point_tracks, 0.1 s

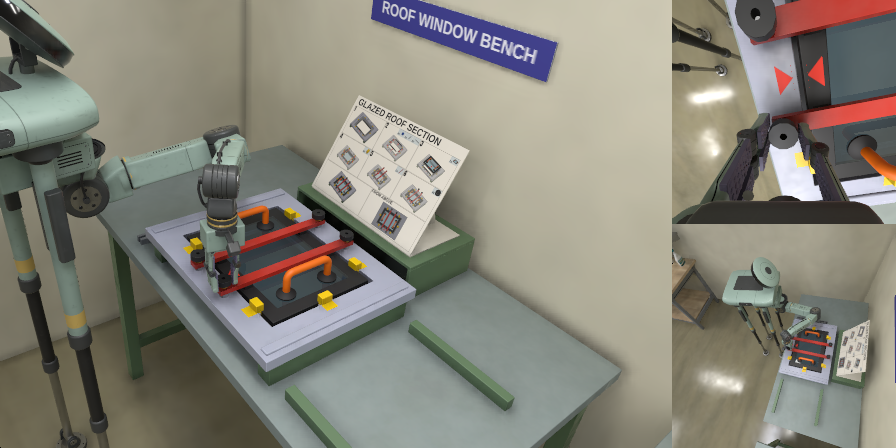R -251 121 1305, -8 84 53, 89 -18 43, 35. Base. Camera 953, 8 -84 -53
0: (221.6, 232.3, 1.241)
1: (210.6, 279.8, 1.293)
2: (234.5, 274.4, 1.316)
base: (0.000, 0.000, 0.000)

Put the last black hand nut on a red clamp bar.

0: (222.1, 232.9, 1.241)
1: (212.7, 284.3, 1.282)
2: (233.2, 271.3, 1.327)
